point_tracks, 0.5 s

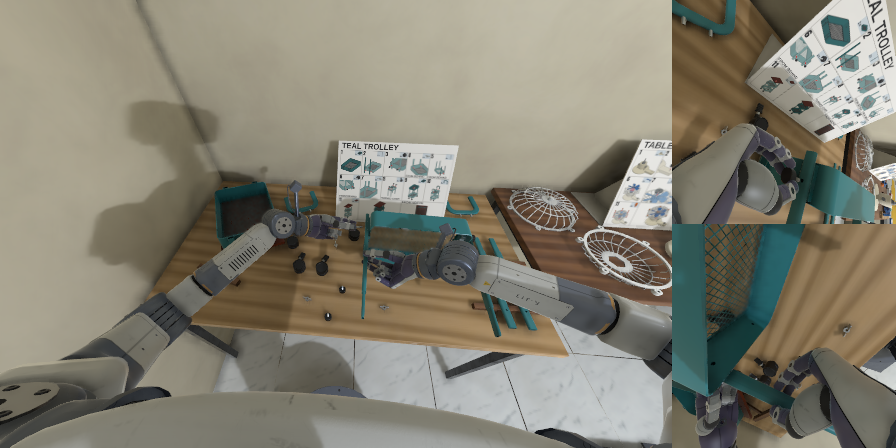R 87 91 610, -92 -24 32, 9 66 74, 16, tips 15 31 124, 23 62 126, 6 62 125, -10 43 56, -22 42 51. L 47 6 682, 99 16 0, -1 8 -100, 14, tips 15 -31 124, 24 -59 125, 6 -60 126, -10 -43 56, -22 -42 51. Base. Head 5 49. Camera 678, 0 -65 -76
0: (412.1, 269.9, 0.572)
1: (367.0, 252.6, 0.597)
2: (366.8, 259.9, 0.624)
3: (0.015, 0.031, 0.124)
4: (0.023, 0.062, 0.126)
5: (0.006, 0.062, 0.125)
6: (-0.010, 0.043, 0.056)
7: (-0.022, 0.042, 0.051)
10: (311.6, 218.7, 0.681)
11: (350.9, 225.4, 0.665)
12: (350.2, 224.5, 0.699)
13: (0.015, -0.031, 0.124)
14: (0.024, -0.059, 0.125)
15: (0.006, -0.060, 0.126)
16: (-0.010, -0.043, 0.056)
17: (-0.022, -0.042, 0.051)
base: (0.000, 0.000, 0.000)
head: (0.082, 0.859)

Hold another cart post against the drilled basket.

0: (412.0, 272.0, 0.578)
1: (367.9, 254.5, 0.602)
2: (367.1, 258.7, 0.618)
3: (0.016, 0.041, 0.121)
4: (0.023, 0.056, 0.124)
5: (0.006, 0.056, 0.122)
7: (-0.021, 0.041, 0.052)
10: (312.9, 218.7, 0.681)
11: (352.0, 225.3, 0.672)
12: (351.6, 224.7, 0.692)
13: (0.016, -0.042, 0.121)
14: (0.023, -0.054, 0.123)
15: (0.006, -0.053, 0.123)
16: (-0.010, -0.042, 0.056)
17: (-0.021, -0.041, 0.051)
head: (0.083, 0.859)
